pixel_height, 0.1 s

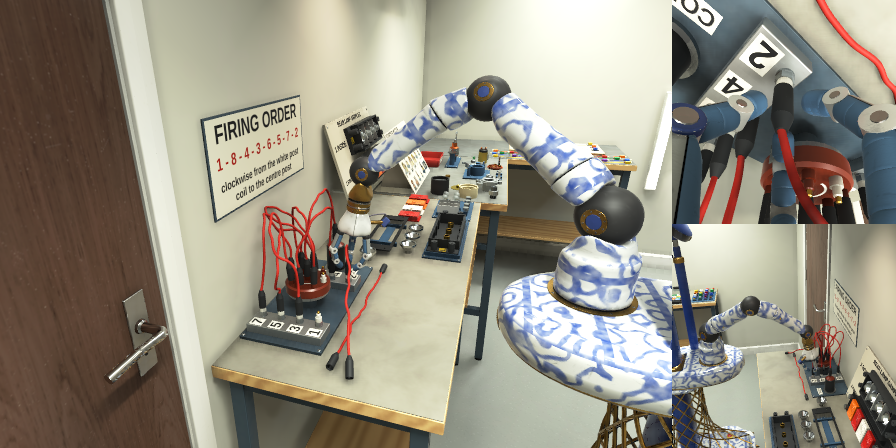R 20 534 1058, -17 99 -1, -10 -3 -99, 30, tips 0 -23 147, 20 12 147, -20 11 147. Base. Camera 623, -1 37 93, 100 3 0

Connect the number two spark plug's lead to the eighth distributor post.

R349254107500500500501t500500500i499501500m500500500 B500500500
